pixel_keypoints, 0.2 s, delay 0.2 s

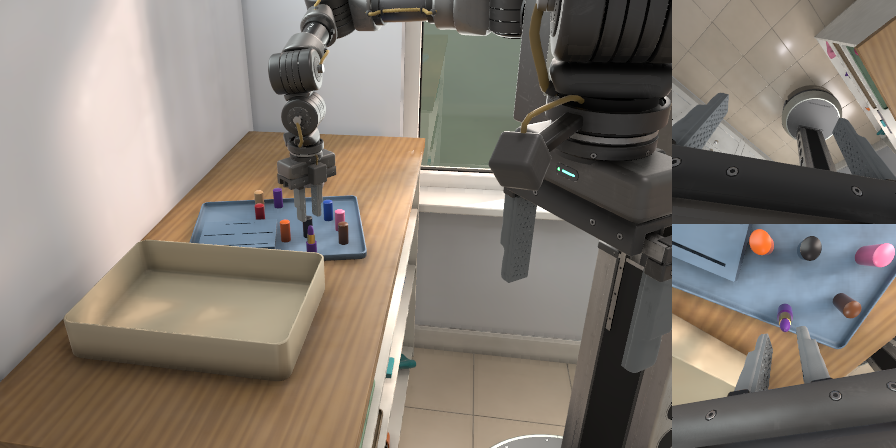R -54 -24 1259, 3 89 46, 78 -31 55, 27. L 169 57 445, 3 89 46, -43 -40 81, 110. Base. Camera 1519, -3 -89 -46

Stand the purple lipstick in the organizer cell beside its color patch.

R472433519465517518484507518 L759380501 B500500500
